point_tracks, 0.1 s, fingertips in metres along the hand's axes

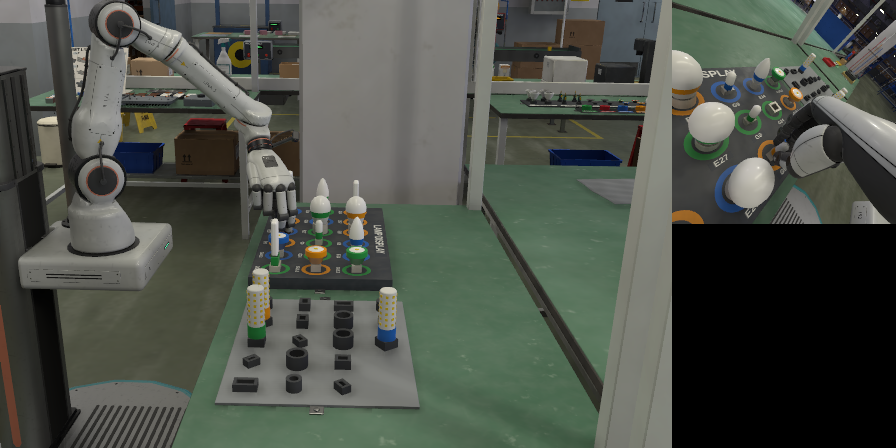R -143 3 1825, 0 95 30, 40 27 -87, 5, tips 22 55 176, 35 84 178, 9 79 176, -14 61 80, -31 59 73. Base. Camera 662, 1 -95 -32
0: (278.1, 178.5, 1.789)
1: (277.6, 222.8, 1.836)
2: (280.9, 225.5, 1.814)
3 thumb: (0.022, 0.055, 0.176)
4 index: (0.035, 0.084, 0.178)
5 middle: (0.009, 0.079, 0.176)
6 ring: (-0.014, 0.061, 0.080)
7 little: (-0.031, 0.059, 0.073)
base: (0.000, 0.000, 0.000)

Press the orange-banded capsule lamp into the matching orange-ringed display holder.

0: (278.2, 178.8, 1.789)
1: (277.6, 222.9, 1.837)
2: (281.1, 225.8, 1.813)
3 thumb: (0.022, 0.054, 0.176)
4 index: (0.035, 0.086, 0.178)
5 middle: (0.009, 0.080, 0.176)
6 ring: (-0.014, 0.061, 0.079)
7 little: (-0.030, 0.058, 0.073)
